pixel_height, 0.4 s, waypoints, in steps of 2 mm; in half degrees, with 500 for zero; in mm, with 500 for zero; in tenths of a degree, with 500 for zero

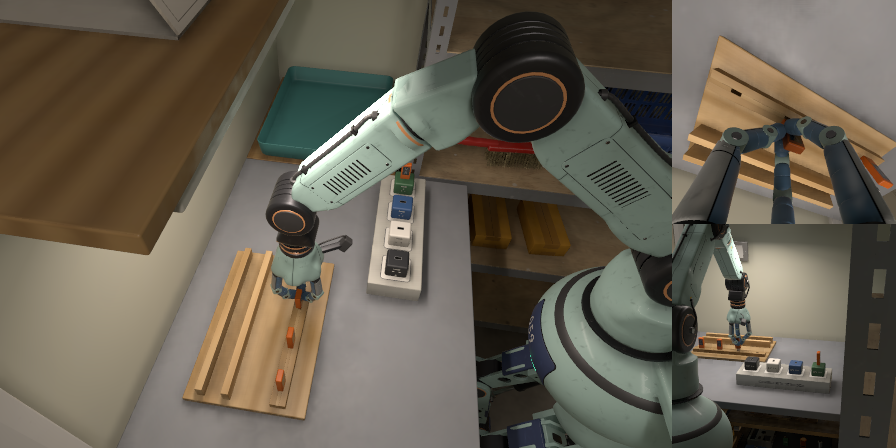R -56 731 450, -1 100 0, -15 0 -99, 3, tips 0 -6 143, 10 3 145, -11 3 145. Base. Camera 1597, 1 76 65, 100 -2 0

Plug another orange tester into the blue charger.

R310249487502533531498t500508496i477494486m521495488 B500500500
